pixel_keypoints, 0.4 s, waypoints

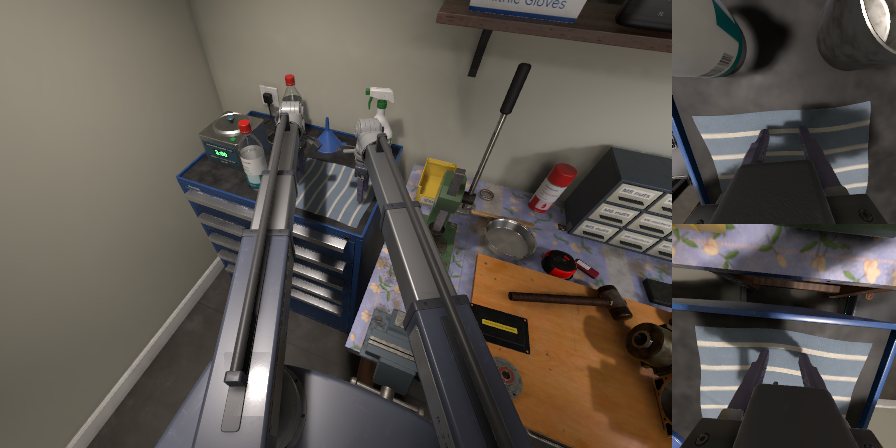R 89 -104 989, 0 64 77, -38 71 -59, 42. L -131 -174 1047, -1 64 77, 39 -71 59, 42. Camera 772, 0 -64 -77

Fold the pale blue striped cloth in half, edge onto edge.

R528416512 L460389512
